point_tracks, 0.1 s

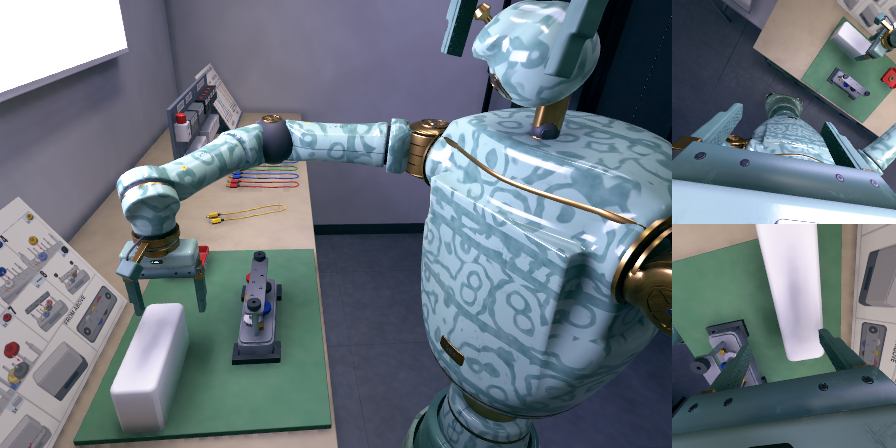R -286 141 728, -3 87 48, -99 3 -12, 93. L 140 -147 356, -19 89 40, -44 -45 78, 110. Base. Camera 631, 4 -88 -48
0: (158.0, 245.4, 0.670)
1: (203.6, 302.5, 0.735)
2: (135.6, 306.2, 0.721)
10: (558.6, -125.4, 0.308)
11: (450.4, 40.4, 0.407)
12: (567.8, 60.0, 0.306)
base: (0.000, 0.000, 0.000)

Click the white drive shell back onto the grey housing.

0: (142.3, 248.5, 0.667)
1: (189.3, 306.4, 0.731)
2: (119.3, 308.9, 0.718)
10: (558.8, -125.5, 0.308)
11: (450.6, 40.2, 0.407)
12: (567.9, 60.0, 0.306)
